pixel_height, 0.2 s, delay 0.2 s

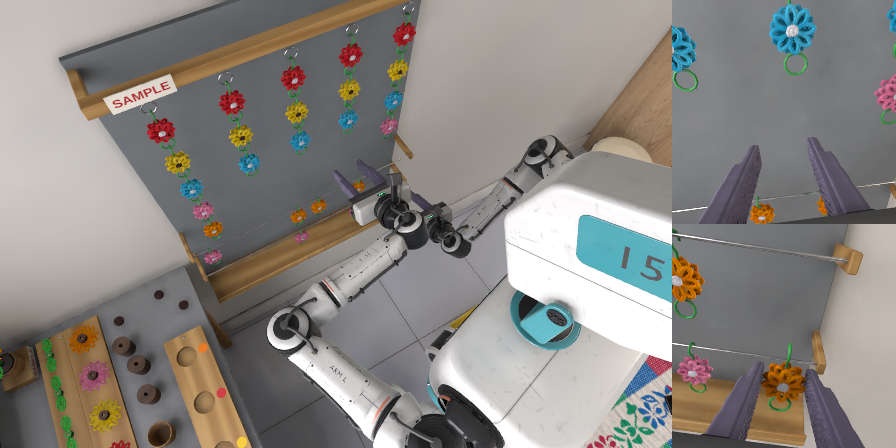R 195 1131 705, -45 38 81, 87 0 49, 45. L 32 866 611, -45 38 81, 87 -1 49, 52. Base. Camera 1190, 0 88 47, 100 0 0

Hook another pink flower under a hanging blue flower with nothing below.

R399186123501500500498 L335198227500500500500 B500500500
